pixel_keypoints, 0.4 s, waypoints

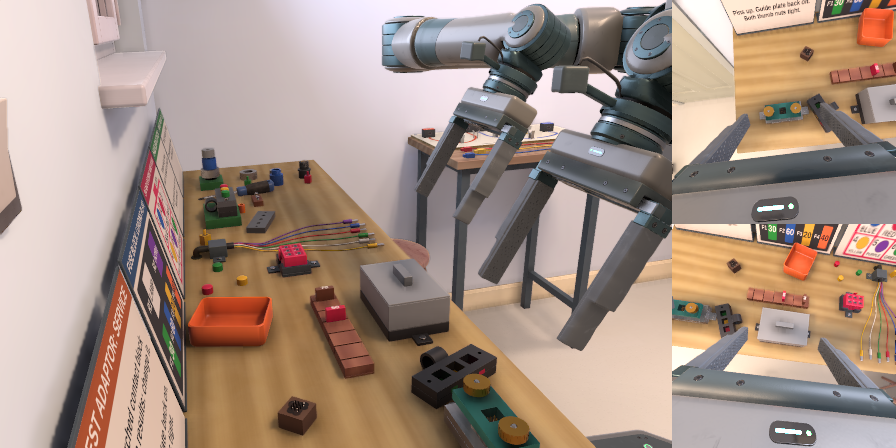R 158 -37 820, -47 86 17, -25 -32 91, 128. L 192 74 551, -46 87 18, -27 -33 90, 128. Camera 435, -3 -94 -34

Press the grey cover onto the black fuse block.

R651346500634478498589436503 L755451501651565500740666500
